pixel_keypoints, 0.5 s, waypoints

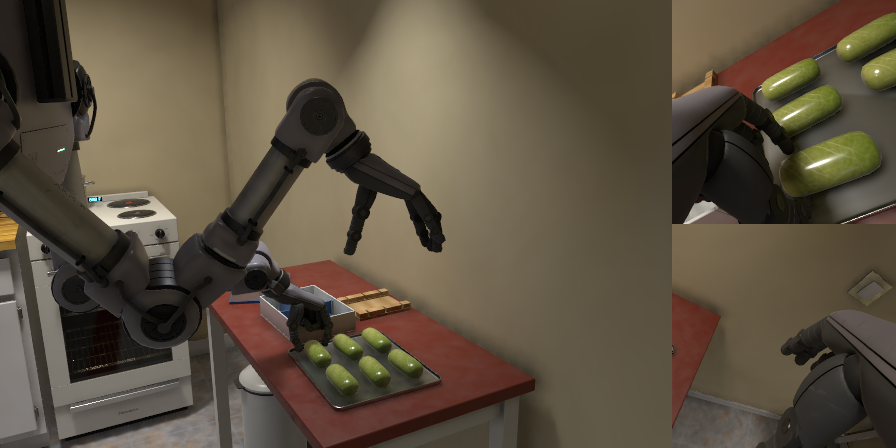R 78 29 804, 3 98 22, 98 -7 18, 96, tips 15 -12 123, 26 105 124, 5 106 125, -16 106 122, -40 102 103. L -52 253 1193, 10 99 10, -87 14 -48, 27, tips 15 -17 124, 23 -74 126, 5 -43 74, -11 -40 66, -27 -38 60. Base. Camera 553, -2 -97 -23

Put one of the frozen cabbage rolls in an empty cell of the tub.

R552404500 L469596500466680502482674499t500496500i500505500r500501500l500500500
